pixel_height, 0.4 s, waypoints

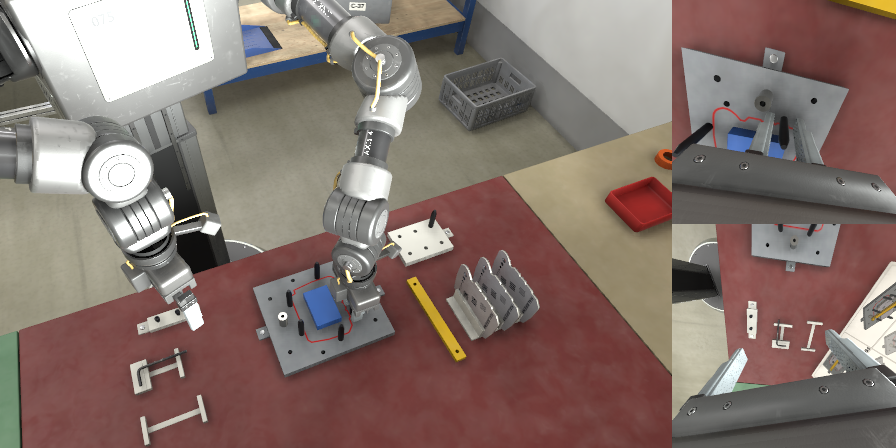R -239 681 386, -1 100 0, 68 0 -73, 110. L 51 877 473, 0 100 0, 39 0 -92, 28. Camera 911, 2 79 61, 100 -2 0

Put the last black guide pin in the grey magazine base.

R173294229 L360286086
